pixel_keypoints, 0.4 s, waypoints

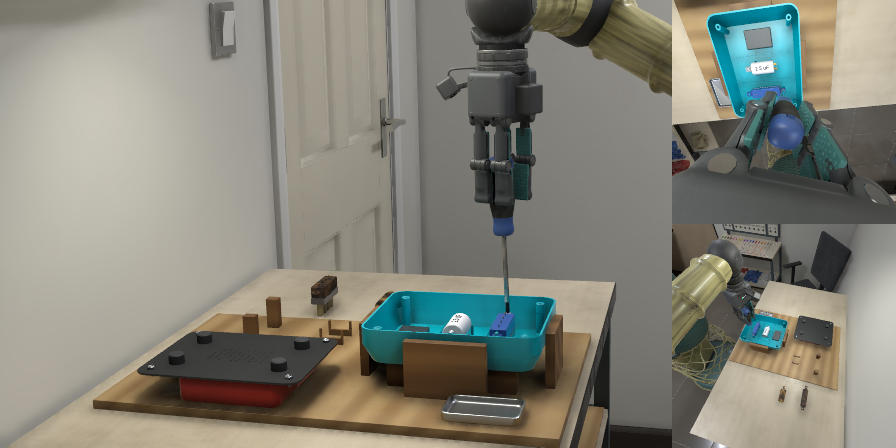R 211 -47 1381, 4 98 20, 65 -18 74, 31. Base. Camera 1339, -4 -98 -20

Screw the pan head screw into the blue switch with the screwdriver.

R667305499660448513676447486 B500500500
